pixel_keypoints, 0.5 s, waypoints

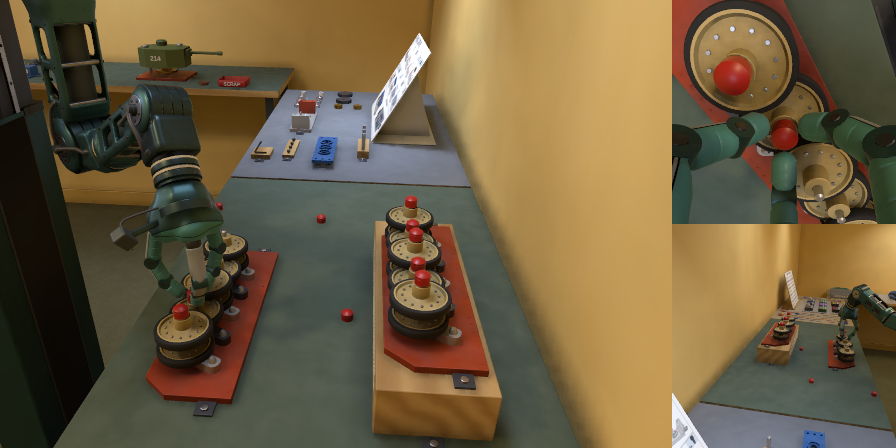R -198 89 727, -2 89 46, -45 -42 79, 24, tips 0 -20 152, 18 10 152, -18 10 153. Base. Camera 500, 2 -89 -46

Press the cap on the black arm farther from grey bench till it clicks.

R347471495359595504354581486t500509500i493496500m509495500 B500500500
